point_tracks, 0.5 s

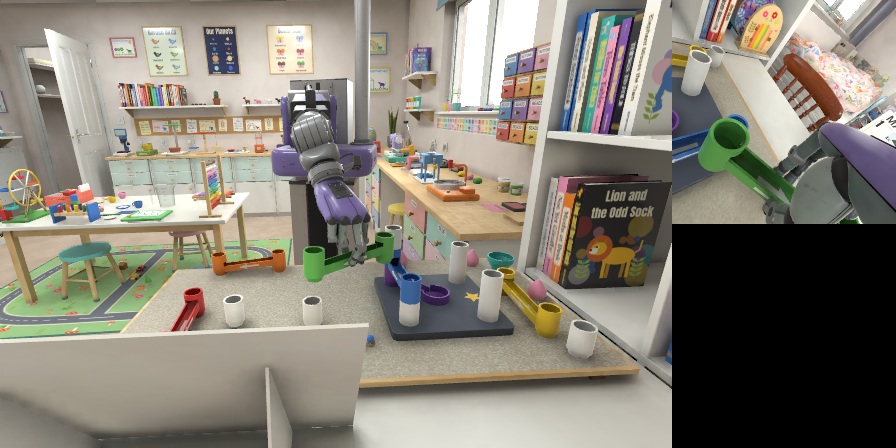R 27 55 618, 1 95 30, 49 26 -83, 20, tips 15 28 122, 24 63 123, 7 64 123, -8 28 64, -17 31 56. Base. Camera 415, -2 -95 -30
0: (350.5, 187.9, 0.582)
1: (344.6, 250.3, 0.635)
2: (356.5, 257.7, 0.602)
3: (0.015, 0.028, 0.122)
4: (0.024, 0.063, 0.123)
5: (0.007, 0.064, 0.123)
6: (-0.008, 0.028, 0.064)
7: (-0.017, 0.031, 0.056)
base: (0.000, 0.000, 0.000)

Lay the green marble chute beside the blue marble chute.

0: (423.7, 174.6, 0.569)
1: (416.3, 240.4, 0.617)
2: (422.5, 245.3, 0.594)
3: (0.017, 0.044, 0.117)
4: (0.023, 0.055, 0.121)
5: (0.006, 0.058, 0.121)
6: (-0.008, 0.028, 0.063)
7: (-0.017, 0.031, 0.057)
